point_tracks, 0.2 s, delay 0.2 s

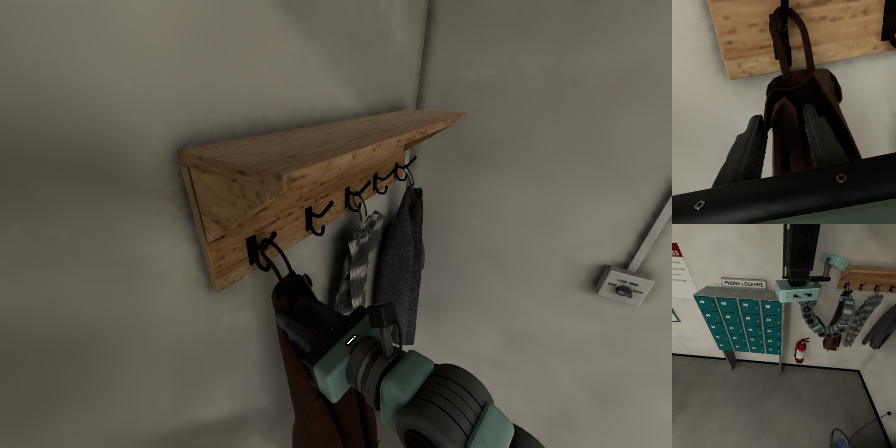R -67 143 441, -70 -19 69, 70 -41 59, 36. Base. Camera 1867, 0 -89 -46
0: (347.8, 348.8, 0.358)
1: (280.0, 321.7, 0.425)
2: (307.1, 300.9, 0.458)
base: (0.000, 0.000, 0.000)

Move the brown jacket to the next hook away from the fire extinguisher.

0: (361.7, 338.2, 0.330)
1: (296.3, 303.8, 0.408)
2: (306.6, 296.1, 0.419)
